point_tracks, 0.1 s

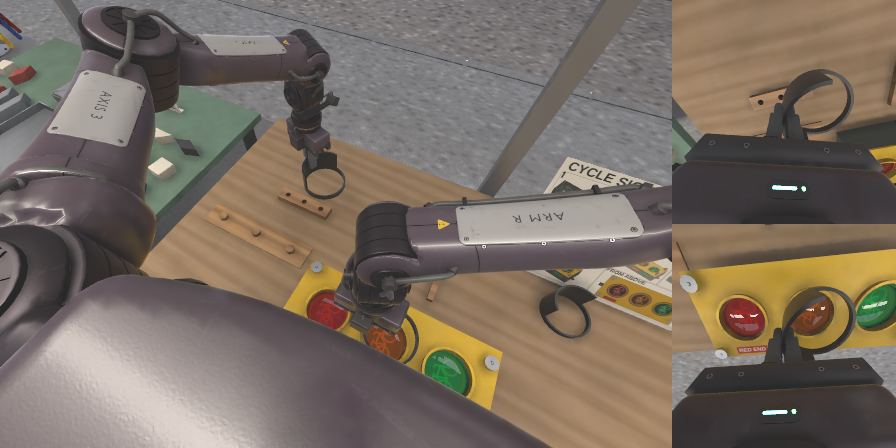R 56 178 554, 0 53 85, 88 40 -25, 4. L -66 -165 784, 0 53 85, 67 63 -40, 4. Base. Camera 745, 0 -53 -85
0: (371.1, 297.2, 0.453)
1: (358.5, 314.2, 0.557)
2: (370.3, 320.4, 0.551)
10: (306.4, 124.5, 0.682)
11: (313.1, 163.7, 0.779)
12: (307.3, 158.7, 0.789)
base: (0.000, 0.000, 0.000)

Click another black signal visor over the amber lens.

0: (370.0, 297.6, 0.457)
1: (358.9, 315.1, 0.561)
2: (368.4, 320.1, 0.556)
10: (306.1, 124.5, 0.683)
11: (312.3, 163.2, 0.780)
12: (307.5, 159.1, 0.788)
